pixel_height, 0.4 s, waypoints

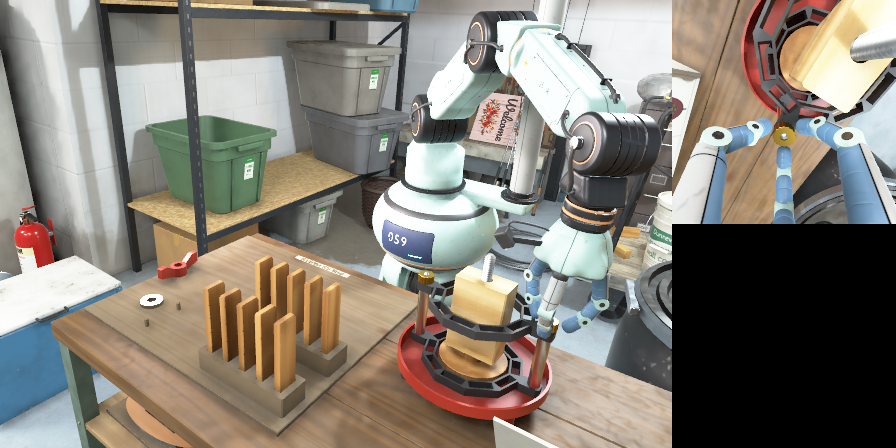R 312 379 576, -5 100 5, 63 -1 78, 32, tips 0 -24 147, 21 12 147, -21 12 146. Base. Camera 549, 2 39 92, 100 -4 0

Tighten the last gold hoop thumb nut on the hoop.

R549320167500446495501t500500500i500500500m500500500 B500500500
